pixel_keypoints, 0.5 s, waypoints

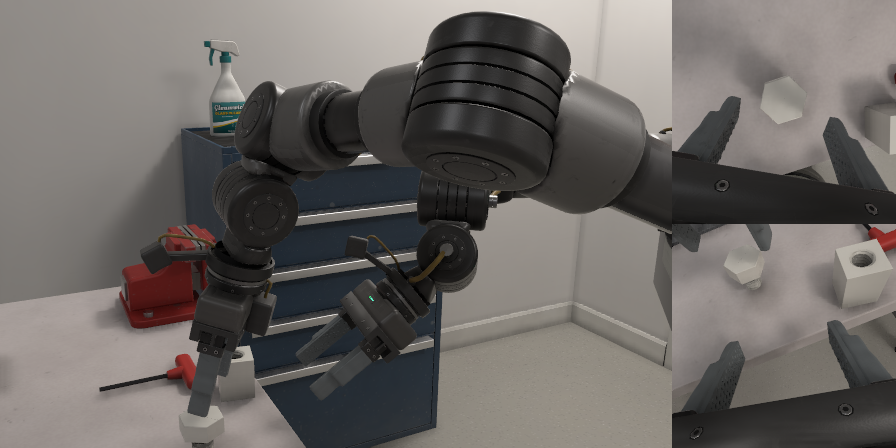R -25 175 765, -77 64 -3, -25 -25 93, 74. L -135 172 691, -26 93 27, 8 -26 96, 74. Camera 435, 0 -97 -26

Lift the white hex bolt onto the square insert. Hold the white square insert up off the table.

R531592543 L399586500
